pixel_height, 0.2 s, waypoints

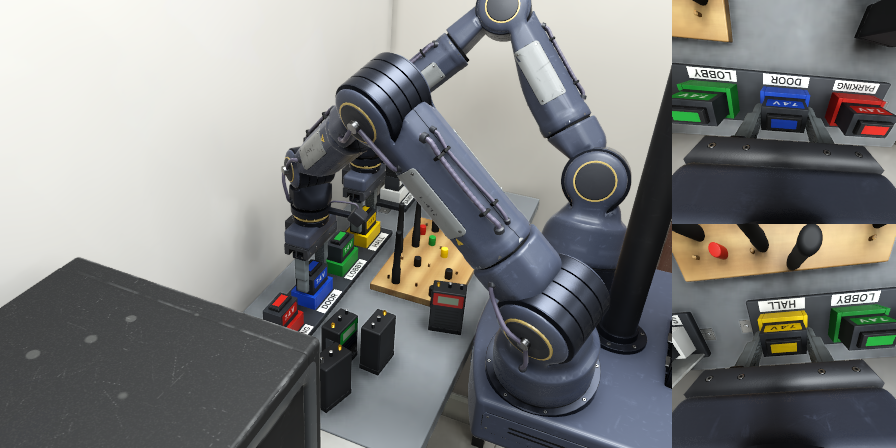R 62 704 1182, 0 100 0, -44 0 -90, 58. L -40 704 979, 0 100 0, -45 0 -90, 58. Base. Camera 763, 0 52 86, 100 -1 0

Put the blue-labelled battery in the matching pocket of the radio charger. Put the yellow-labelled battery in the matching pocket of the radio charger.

R363218059500500500512 L311275058500500500512 B500500500
